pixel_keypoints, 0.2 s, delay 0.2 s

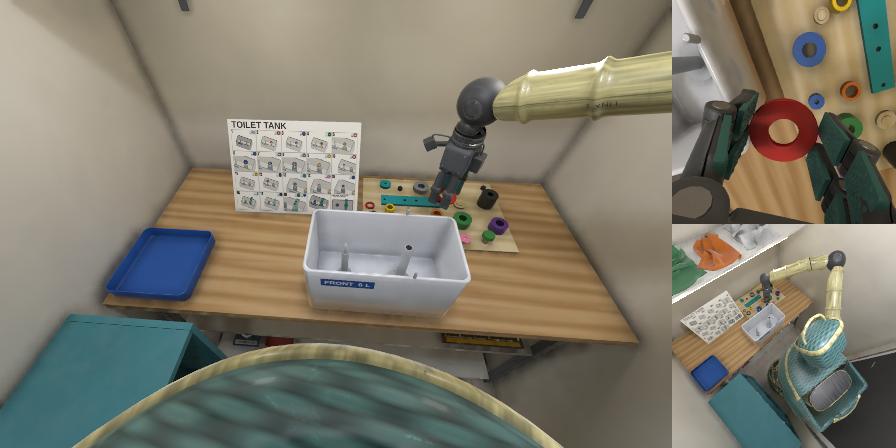R 276 -79 697, 1 65 76, 64 -58 50, 56. Base. Camera 703, 0 -66 -75

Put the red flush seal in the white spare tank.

R603421413578490433598474416 B500500500
